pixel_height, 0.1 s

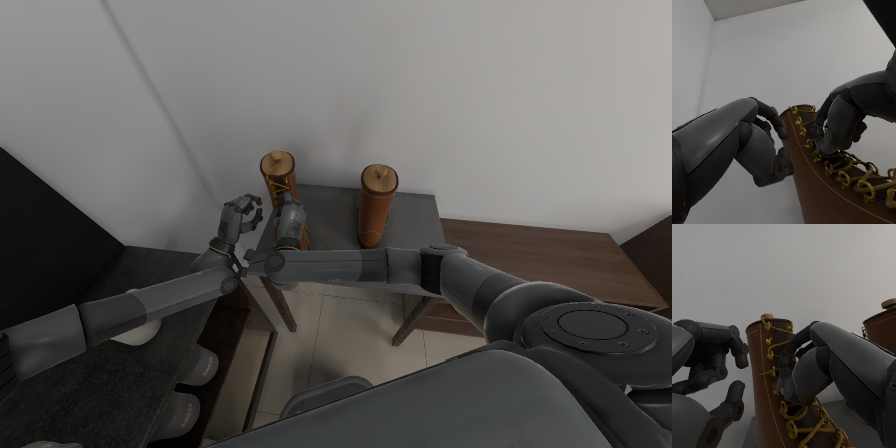R -160 463 474, -40 28 87, 51 -72 46, 0, tips 17 39 108, 24 52 110, 6 44 66, -13 42 59. L -219 459 461, 54 19 82, 5 97 -25, 3, tips 17 -32 107, 25 -60 109, 6 -44 75, -13 -40 67. Base. Camera 629, 0 76 65, 100 0 0

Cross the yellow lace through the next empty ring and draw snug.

R281202166t501504498i500496498m500499502r500499501 L261204169500500500498t500499500i500501499m500500500r500500500
